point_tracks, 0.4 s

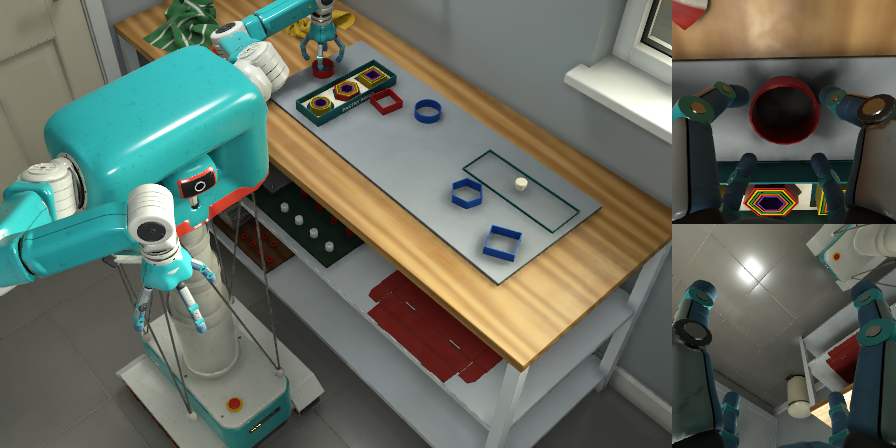R -269 128 1328, 2 67 75, 74 -51 44, 126, tips 0 -73 123, 72 0 123, 0 72 123, -72 0 123. L -38 -485 2302, 1 67 75, 12 -74 66, 76, tips 0 45 123, 45 0 123, 0 -45 123, -45 0 123. Base. Camera 1459, -2 -67 -75
0: (161.5, 253.7, 1.238)
1: (137.6, 324.0, 1.296)
2: (209.8, 275.8, 1.360)
3: (0.000, -0.073, 0.123)
4: (0.072, 0.000, 0.123)
5: (0.000, 0.072, 0.123)
6: (-0.072, 0.000, 0.123)
10: (320.8, 21.1, 2.213)
11: (323.9, 46.6, 2.334)
12: (319.8, 66.5, 2.270)
13: (0.000, 0.045, 0.123)
14: (0.045, 0.000, 0.123)
15: (0.000, -0.045, 0.123)
16: (-0.045, 0.000, 0.123)
base: (0.000, 0.000, 0.000)

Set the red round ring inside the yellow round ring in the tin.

0: (161.7, 253.8, 1.238)
1: (137.7, 324.1, 1.296)
2: (209.9, 275.9, 1.360)
10: (321.3, 24.6, 2.221)
11: (324.4, 49.8, 2.343)
12: (320.3, 69.8, 2.279)
